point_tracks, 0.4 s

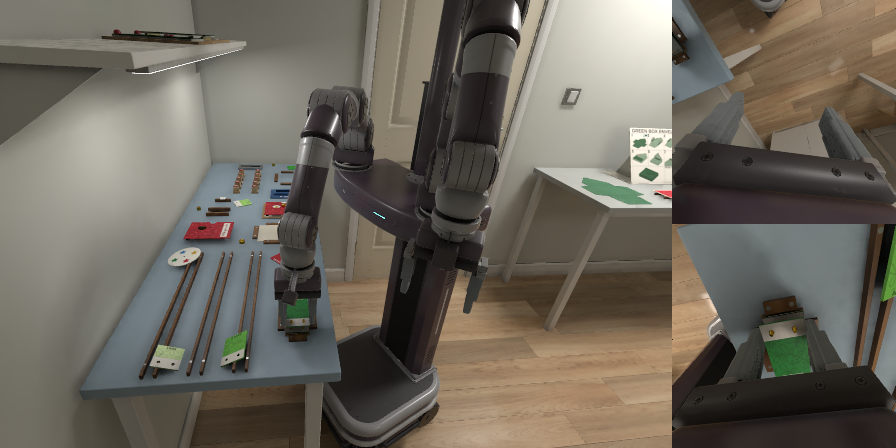R -86 208 754, -5 87 48, -99 1 -13, 51. L 170 117 572, -6 88 47, 91 25 -34, 94. Base. Camera 586, 6 -88 -48
0: (296.7, 273.0, 0.696)
1: (312.7, 315.3, 0.759)
2: (280.6, 316.8, 0.749)
10: (451.0, 230.7, 0.516)
11: (470.2, 302.9, 0.553)
12: (402.5, 281.7, 0.592)
base: (0.000, 0.000, 0.000)

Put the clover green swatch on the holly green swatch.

0: (296.7, 276.6, 0.701)
1: (310.9, 318.5, 0.763)
2: (282.5, 319.8, 0.755)
